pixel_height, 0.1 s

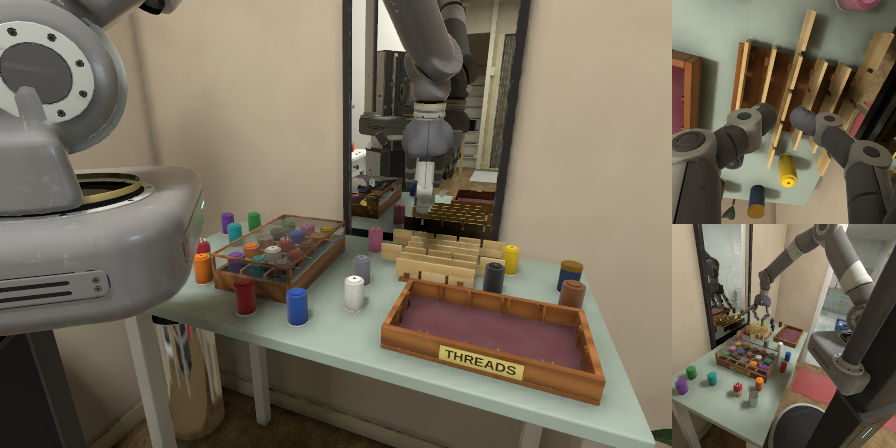R 182 216 769, 1 100 6, 21 -6 98, 11, tips 0 -19 176, 30 122 159, 0 16 178, -30 122 159. Base. Camera 375, 0 32 95, 100 1 0

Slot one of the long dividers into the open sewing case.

R435217126503515499501t500500500i500503497m500501500r500503497 B500500500
